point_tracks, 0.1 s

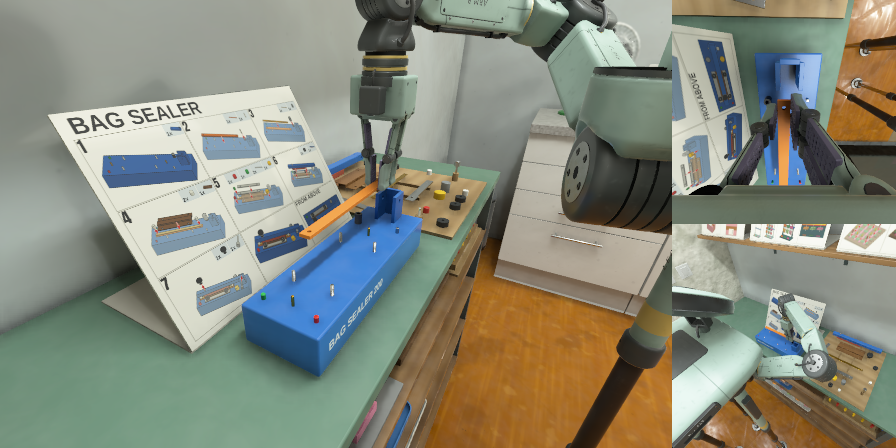R 69 -79 548, 0 89 45, 86 23 -46, 15. Base. Camera 323, 0 -89 -45
0: (382.2, 94.6, 0.494)
1: (367.9, 172.0, 0.556)
2: (388.0, 175.6, 0.540)
base: (0.000, 0.000, 0.000)

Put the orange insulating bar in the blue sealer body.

0: (373.5, 113.6, 0.470)
1: (363.7, 193.5, 0.528)
2: (375.6, 196.0, 0.519)
